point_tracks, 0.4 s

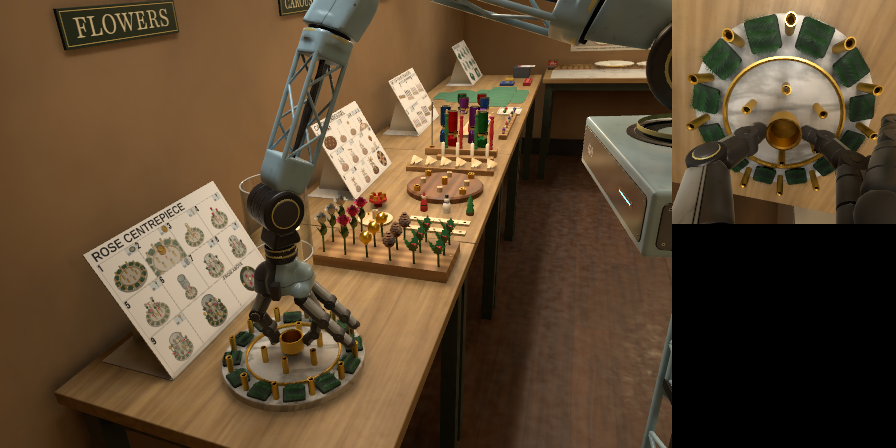R -90 222 1053, 7 91 41, 98 1 -18, 43, tips 0 -35 176, 30 123 159, 0 31 178, -30 122 159. Camera 692, -7 -91 -41
0: (283.9, 281.9, 1.004)
1: (275.4, 332.7, 1.059)
2: (305.6, 334.0, 1.048)
3: (0.000, -0.035, 0.176)
4: (0.030, 0.123, 0.159)
5: (0.000, 0.031, 0.178)
6: (-0.030, 0.122, 0.159)

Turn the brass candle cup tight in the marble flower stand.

0: (285.1, 281.9, 1.003)
1: (285.9, 328.4, 1.069)
2: (297.8, 339.0, 1.034)
3: (0.000, -0.018, 0.171)
4: (0.030, 0.110, 0.168)
5: (0.000, 0.007, 0.170)
6: (-0.030, 0.109, 0.169)
